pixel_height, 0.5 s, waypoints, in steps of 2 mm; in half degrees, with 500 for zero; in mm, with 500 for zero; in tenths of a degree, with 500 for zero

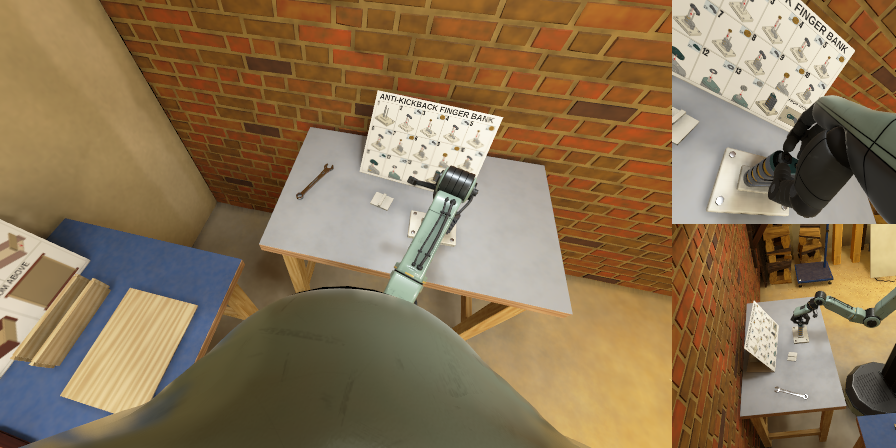R 319 727 528, 1 100 -1, 55 0 84, 9, tips 22 36 129, 24 76 131, 8 53 85, -13 49 75. Base. Camera 1709, 0 85 53, 100 0 0

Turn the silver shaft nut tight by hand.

R437203491500418501501t500500499i500500500m500500504r500499504 B499500500
